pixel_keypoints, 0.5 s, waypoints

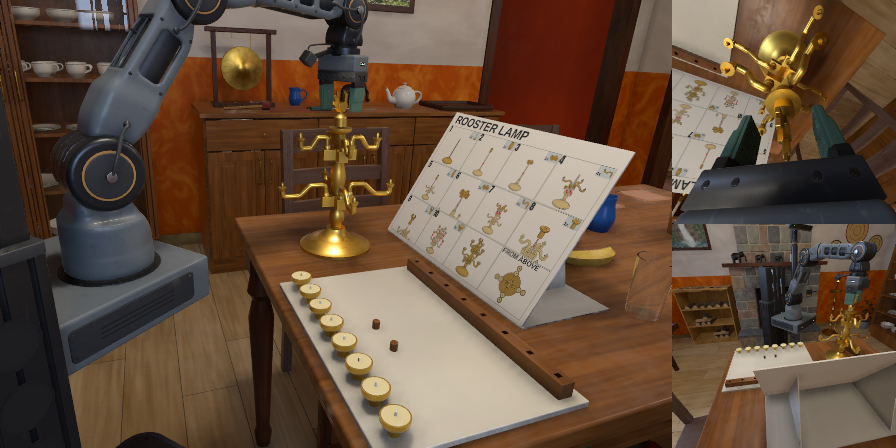R 11 -261 1040, -4 93 35, -82 -24 52, 65. Base. Camera 1211, 4 -94 -35

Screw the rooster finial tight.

R507233500523324502486318498 B500500500
